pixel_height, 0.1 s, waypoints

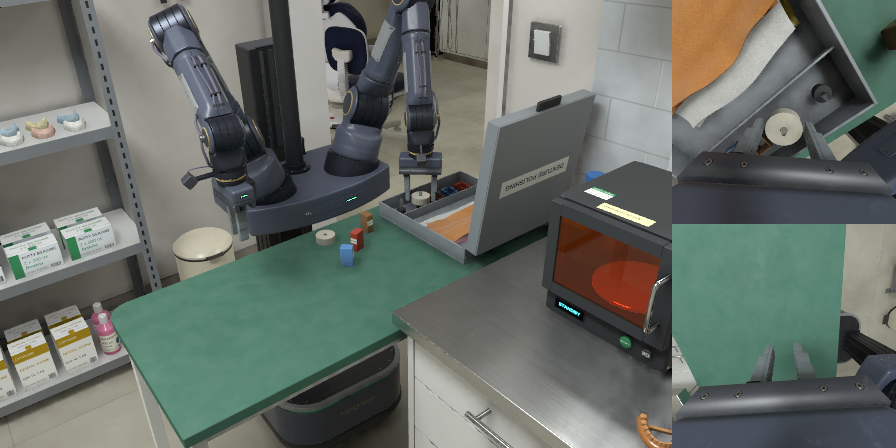R -248 644 1162, 0 100 0, -54 0 84, 27. L 183 762 1520, 0 100 0, -98 0 19, 58. Base. Camera 804, -3 48 88, 100 6 0

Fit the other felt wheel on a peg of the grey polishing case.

R239231160 L420190056500500500500 B500501500
